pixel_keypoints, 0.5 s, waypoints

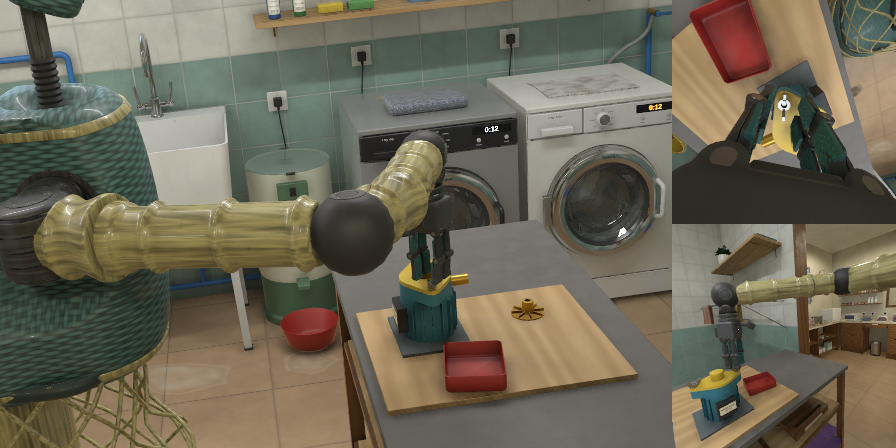R 181 86 1820, 9 93 36, -78 -16 60, 32. Camera 934, -9 -93 -36

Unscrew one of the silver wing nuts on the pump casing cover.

R590472499594569494593552503
